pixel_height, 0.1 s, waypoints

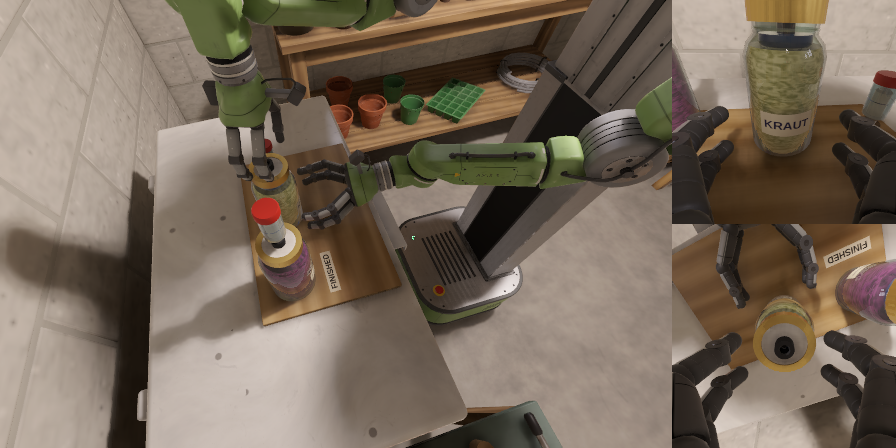R -139 378 382, 1 100 0, -9 0 -100, 76, tips 19 -46 146, 18 45 147, -18 45 147, -18 -45 146. L -77 516 392, -97 21 -15, -15 -1 99, 103, tips 18 59 147, 18 -60 147, -18 -59 147, -18 58 147. Base. Camera 586, -3 85 53, 100 3 0

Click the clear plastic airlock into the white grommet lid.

R263149209500470500501t499500500i500502500m500502500r500499500 L317195078500498501513t500506500i500494500m500493500r500507500 B500500500
